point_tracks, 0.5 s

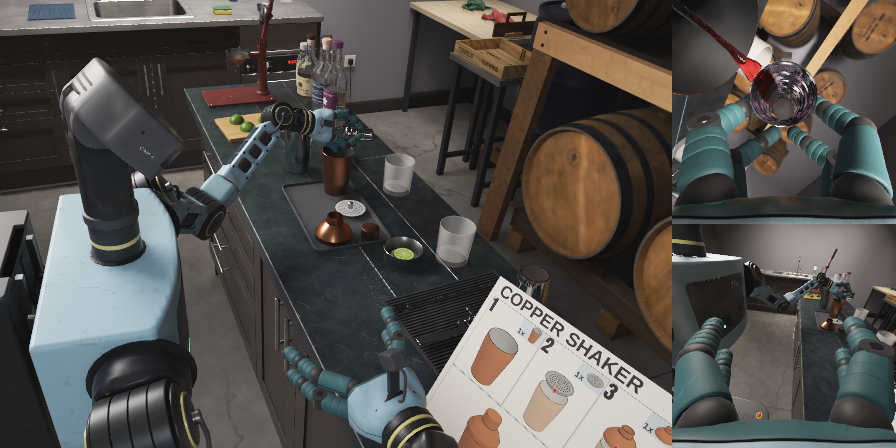R 9 148 688, -46 -46 76, 89 -30 36, 112, tips 19 -66 131, 19 66 131, -19 66 131, -19 -66 131. L 51 -236 1471, 86 8 51, 8 -100 2, 37, tips 19 26 131, 19 -27 131, -19 -11 128, -19 11 128. Base. Camera 812, 6 -83 -55
0: (396.4, 416.9, 0.596)
1: (292.7, 366.7, 0.664)
2: (389.0, 326.0, 0.711)
3: (0.019, -0.066, 0.131)
4: (0.019, 0.066, 0.131)
5: (-0.019, 0.066, 0.131)
6: (-0.019, -0.066, 0.131)
10: (314.0, 123.6, 1.410)
11: (355.7, 120.4, 1.471)
12: (354.0, 142.4, 1.470)
13: (0.019, 0.026, 0.131)
14: (0.019, -0.027, 0.131)
15: (-0.019, -0.011, 0.128)
16: (-0.019, 0.011, 0.128)
base: (0.000, 0.000, 0.000)

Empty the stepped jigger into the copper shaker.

0: (396.4, 417.0, 0.596)
1: (292.7, 366.7, 0.664)
2: (389.1, 326.1, 0.711)
10: (310.4, 131.9, 1.416)
11: (350.2, 120.0, 1.473)
12: (353.6, 135.8, 1.471)
13: (0.019, 0.018, 0.130)
14: (0.019, -0.013, 0.128)
15: (-0.019, -0.013, 0.128)
16: (-0.019, 0.013, 0.129)
